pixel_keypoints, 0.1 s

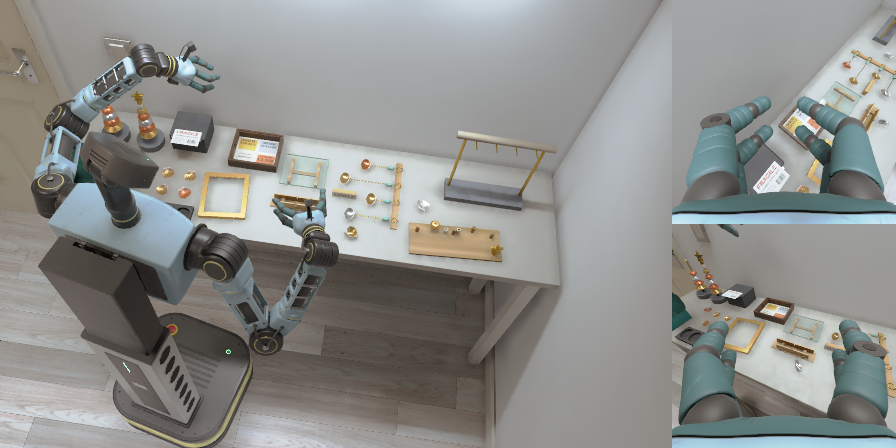R -97 -58 1609, -28 -59 75, 96 -20 20, 112, tips 19 -66 131, 19 66 131, -19 66 131, -19 -66 131. L -376 -438 1763, 62 0 79, 53 73 -42, 26, tips 19 21 131, 19 -21 131, -19 -21 131, -19 21 131. Base. Camera 1608, 6 -53 -85

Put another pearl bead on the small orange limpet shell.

R474507500440475500487460500i500500500m500500500 L341267499376286500371275498t500500500i500500499m500500500r500500499 B520444455
